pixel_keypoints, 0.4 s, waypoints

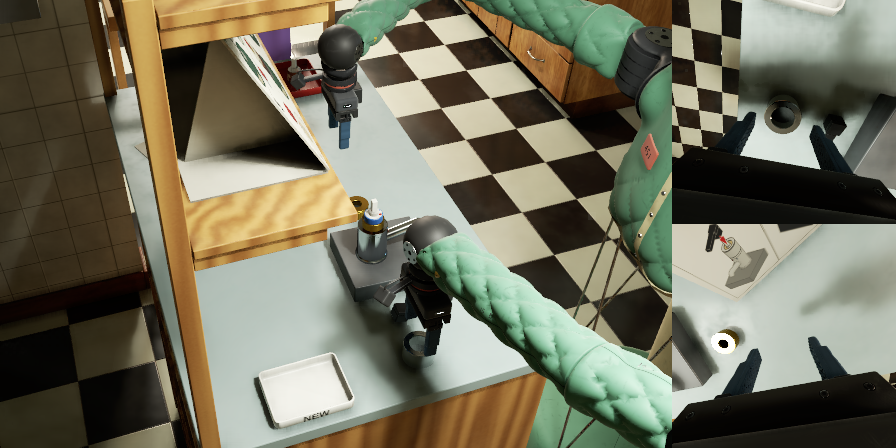R 6 -194 1782, -1 73 68, -29 -66 70, 66. L 146 184 1445, -1 74 68, -30 -65 70, 76. Base. Camera 1185, 1 -73 -68

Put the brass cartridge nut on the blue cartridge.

R520350456530438458509403457 L589587499573628499594689499 B500500500
